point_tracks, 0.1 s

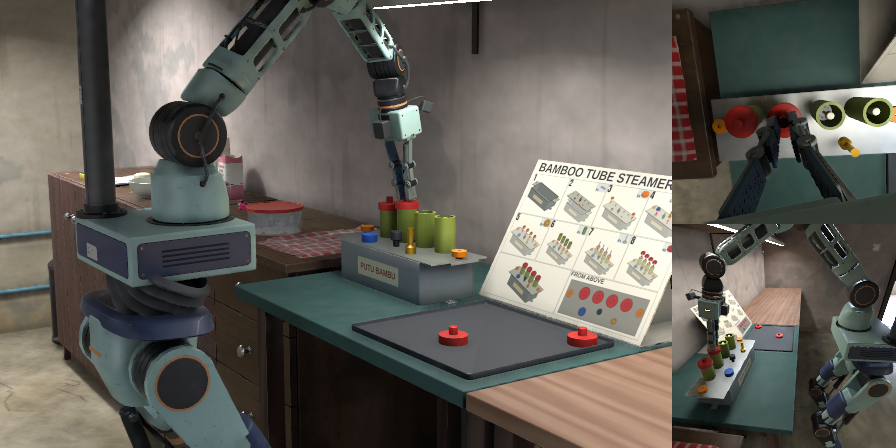R 150 -73 2135, 17 94 30, 65 13 -75, 14. Base. Camera 1283, -1 -98 -17
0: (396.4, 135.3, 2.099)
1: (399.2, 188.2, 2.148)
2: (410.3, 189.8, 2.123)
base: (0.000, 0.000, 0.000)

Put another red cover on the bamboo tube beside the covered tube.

0: (396.4, 137.2, 2.100)
1: (400.0, 190.1, 2.147)
2: (409.4, 191.5, 2.125)
